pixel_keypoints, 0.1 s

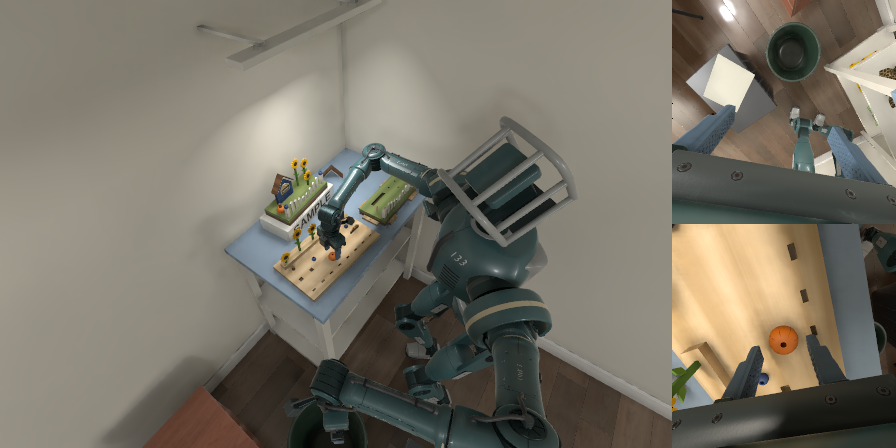R -14 108 1237, 5 66 75, 67 53 -52, 52. L 3 421 726, 6 66 75, -7 -75 66, 110. Base. Camera 1060, -6 -66 -75

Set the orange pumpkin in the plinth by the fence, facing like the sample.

R494514509490535508502551509 L497752500 B500500500
